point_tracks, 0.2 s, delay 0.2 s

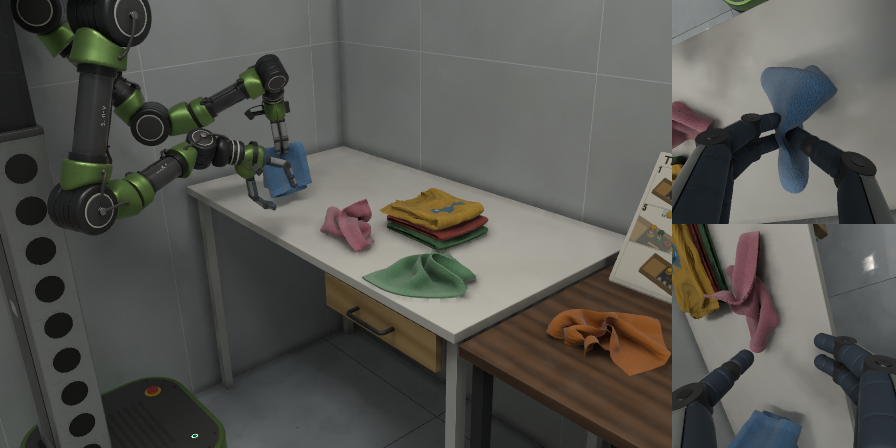R -138 -77 1693, 59 66 46, -72 69 -7, 59, tips 0 -39 146, 12 37 147, -12 37 147. L -157 -213 1925, 13 93 34, -22 -31 93, 3, tips 0 10 142, 12 -11 144, -12 -9 144. Base. Camera 1479, -5 -92 -38
0: (248.9, 158.5, 1.638)
1: (291.3, 181.4, 1.696)
2: (268.5, 203.1, 1.690)
3: (0.000, -0.039, 0.146)
4: (0.012, 0.037, 0.147)
5: (-0.012, 0.037, 0.147)
10: (273.3, 106.8, 1.884)
11: (279.3, 147.5, 1.935)
12: (280.5, 149.2, 1.914)
13: (0.000, 0.010, 0.142)
14: (0.012, -0.011, 0.144)
15: (-0.012, -0.009, 0.144)
base: (0.000, 0.000, 0.000)

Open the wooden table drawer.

0: (248.9, 158.5, 1.638)
1: (291.4, 181.4, 1.696)
2: (268.5, 203.2, 1.690)
5: (-0.012, 0.038, 0.147)
10: (263.4, 100.0, 1.871)
11: (270.2, 141.1, 1.922)
12: (269.3, 142.8, 1.904)
13: (0.000, -0.005, 0.134)
14: (0.012, 0.003, 0.139)
15: (-0.012, 0.002, 0.139)
